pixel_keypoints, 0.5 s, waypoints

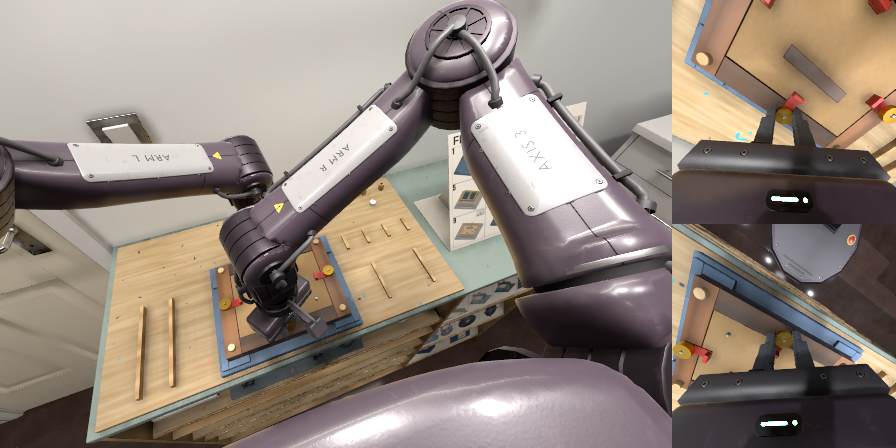R -94 199 557, 0 62 78, -56 65 -52, 22. L -157 67 662, 0 63 78, -60 62 -50, 22. Base. Camera 633, 0 -62 -78

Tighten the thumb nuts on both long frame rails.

R442610501457648481447647521 L422493500428540518437542483 B500500500
